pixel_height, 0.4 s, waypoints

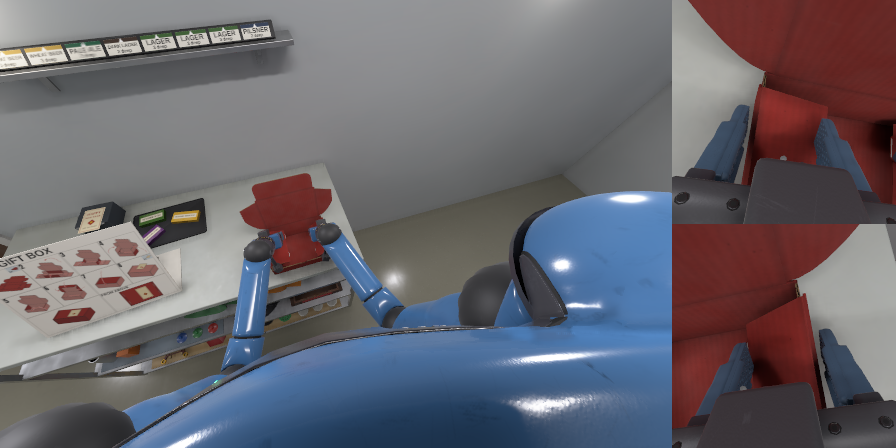R -66 784 465, -21 80 56, 95 3 30, 63. L -245 761 413, -10 77 63, 95 -10 28, 63. Base. Head -17 58. Camera 844, 0 85 53, 100 0 0

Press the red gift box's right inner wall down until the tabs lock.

R319229059500500498499 L271238081498500502504 B500500500
